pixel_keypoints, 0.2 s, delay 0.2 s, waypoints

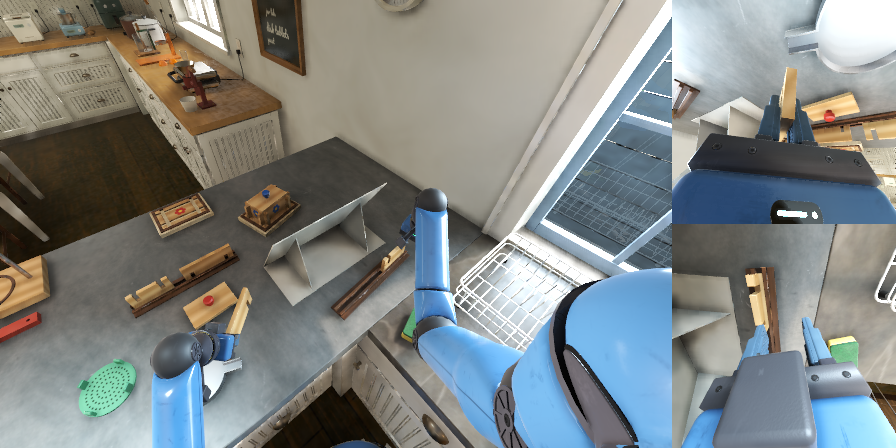R 238 79 880, 0 59 81, 79 49 -36, 50. L -265 290 704, 6 27 96, -99 -7 8, 16. Base. Head -19 46. Camera 827, 0 -69 -72

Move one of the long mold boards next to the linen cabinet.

R566486573551516558568534550 L336663530354656521363655529 B501500500
